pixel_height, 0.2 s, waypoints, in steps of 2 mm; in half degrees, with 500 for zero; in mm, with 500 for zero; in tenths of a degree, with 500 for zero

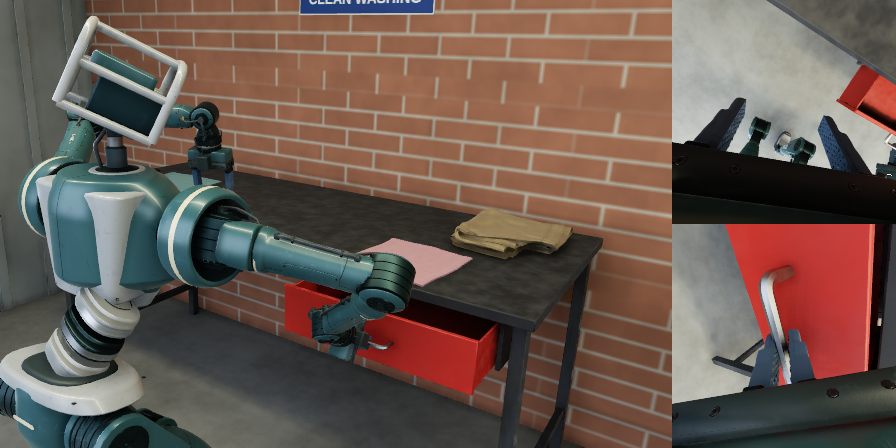R 88 683 1289, 45 55 71, 30 -84 46, 12. L -316 386 1555, 5 98 16, 95 0 -31, 81. Base. Camera 1377, 1 29 96, 100 -3 0

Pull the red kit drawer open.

R358345349500500499496 L213190496500500500500 B500500500
